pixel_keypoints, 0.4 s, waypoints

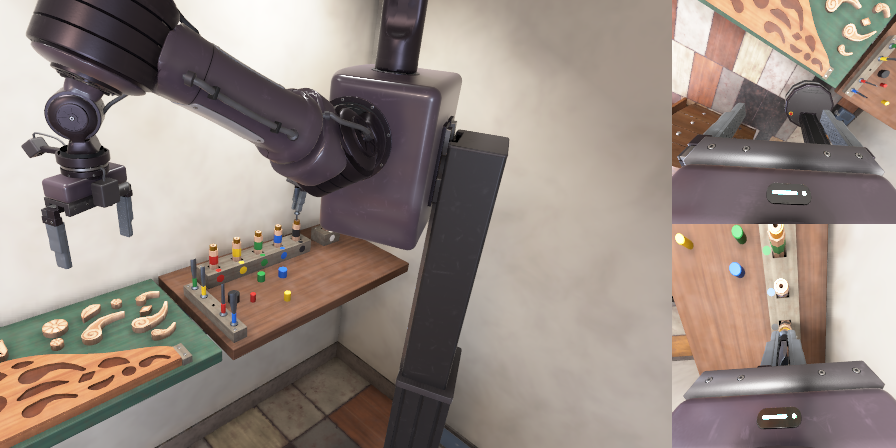R -131 -57 1487, -24 93 28, -70 -36 62, 11. L -382 31 706, -9 90 43, 36 -37 86, 110. Base. Camera 765, 9 -90 -43

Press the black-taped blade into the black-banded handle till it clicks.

R468434508461486510458483505 L251421500293504500226554500 B500500500
